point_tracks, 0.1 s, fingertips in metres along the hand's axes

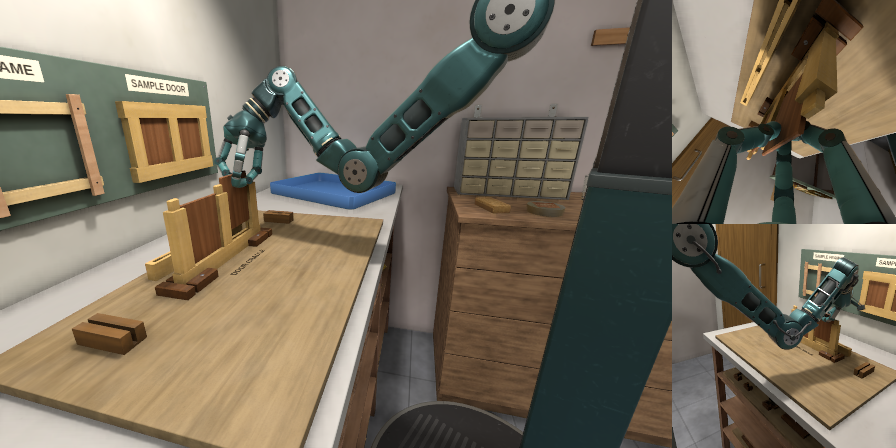R -217 -92 668, -13 97 -19, 97 9 -22, 0, tips 0 -12 151, 6 3 149, -5 3 151. Base. Camera 1118, -1 -95 -32
0: (245.3, 129.7, 0.690)
1: (230.9, 180.1, 0.670)
2: (239.2, 180.6, 0.665)
3 thumb: (0.000, -0.012, 0.151)
4 index: (0.006, 0.003, 0.149)
5 middle: (-0.005, 0.003, 0.151)
base: (0.000, 0.000, 0.000)

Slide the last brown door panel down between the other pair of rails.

0: (246.1, 137.6, 0.696)
1: (227.0, 187.5, 0.678)
2: (244.8, 188.7, 0.668)
3 thumb: (0.001, 0.014, 0.134)
4 index: (-0.018, -0.011, 0.127)
5 middle: (0.021, -0.015, 0.127)
